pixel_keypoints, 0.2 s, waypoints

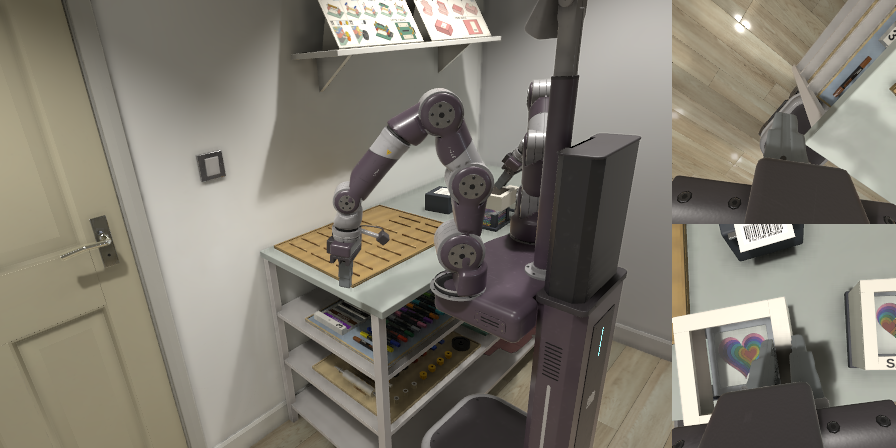R 612 -149 1610, -31 66 69, 71 -32 63, 16. L 24 145 1084, -1 92 40, 36 -37 86, 0. Base. Camera 1445, -8 -93 -37

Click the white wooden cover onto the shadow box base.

R682404500662442502666439498 L509520500510582500507588500 B500500500
